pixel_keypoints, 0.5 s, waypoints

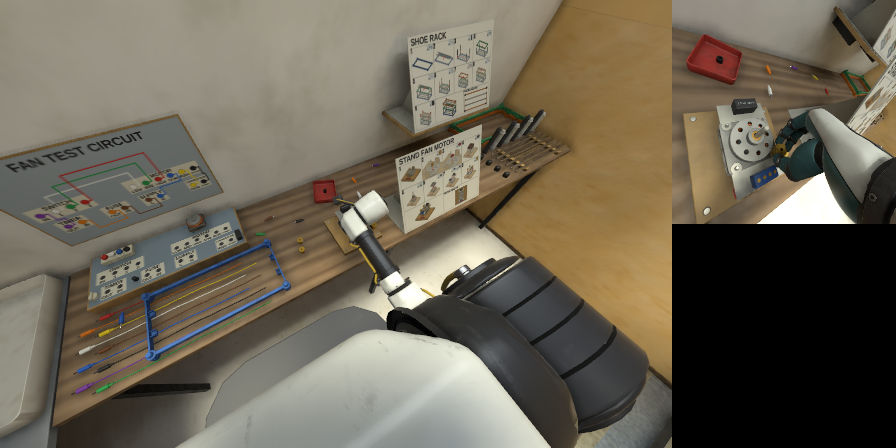R 111 -16 817, -1 58 81, 30 -77 56, 11, tips 16 35 123, 24 62 124, 5 60 124, -10 42 58, -22 40 52. Base. Head -29 55. Camera 1553, 0 -58 -82

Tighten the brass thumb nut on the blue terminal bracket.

R533458501526492511531491492t501510497i498495498m500499499r500502498l500501499 B500500499
